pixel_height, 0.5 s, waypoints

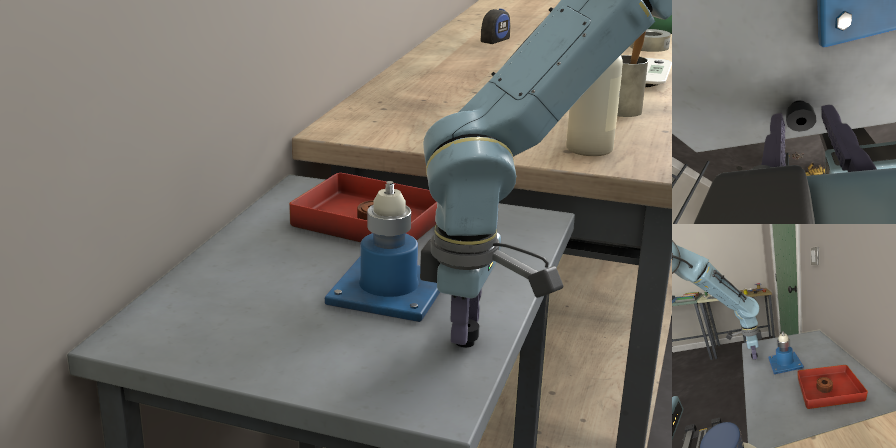R 127 529 911, 0 100 1, 38 -1 93, 38. Camera 555, 0 41 91, 100 1 0

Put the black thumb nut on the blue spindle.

R460332020500500500486
